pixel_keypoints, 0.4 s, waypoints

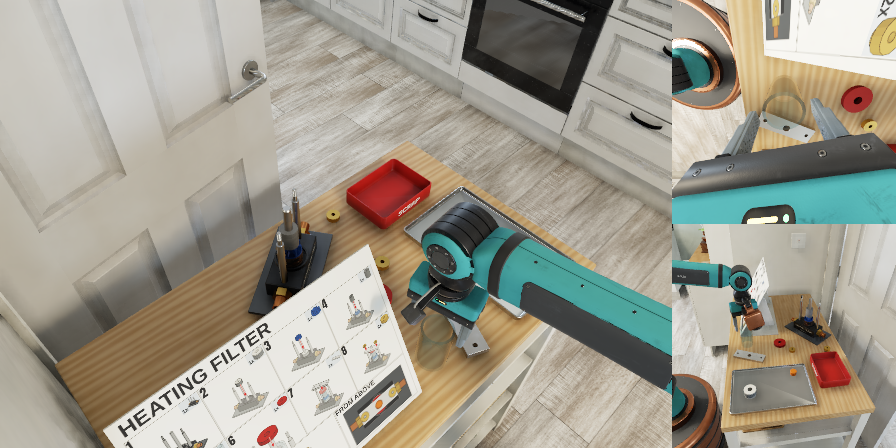R 170 170 902, 1 66 75, -83 -41 37, 72. Camera 893, 0 -66 -75

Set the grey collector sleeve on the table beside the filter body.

R573434490582529493549498489
